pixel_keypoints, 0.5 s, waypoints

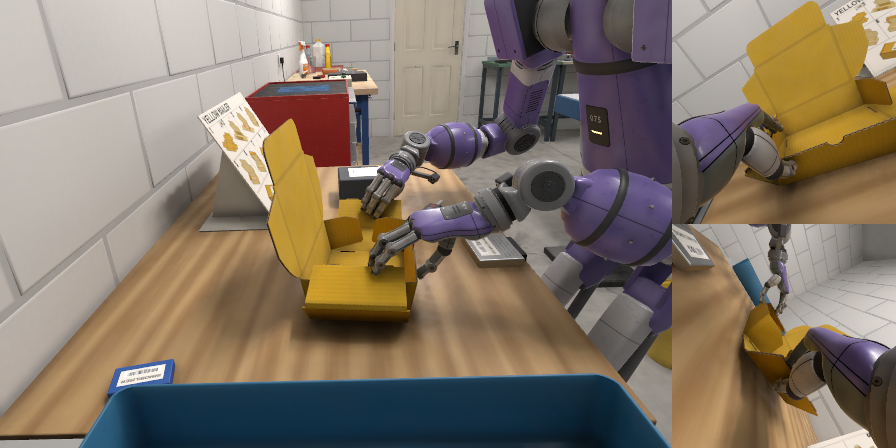R 86 -24 971, -54 84 -4, -11 -12 -99, 0, tips 16 38 124, 21 51 126, 4 50 123, -13 46 121. L 117 69 685, -32 82 47, 95 27 18, 63, tips 17 -30 124, 21 -104 125, 7 -110 125, -13 -108 122. Base. Camera 1210, -4 -92 -39

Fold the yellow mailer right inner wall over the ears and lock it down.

R567414500538483500537481500t495523490i498482492m500497498r501499500 L606472501596577502550560503t500498499i500498499m498502500r501506502 B500500500
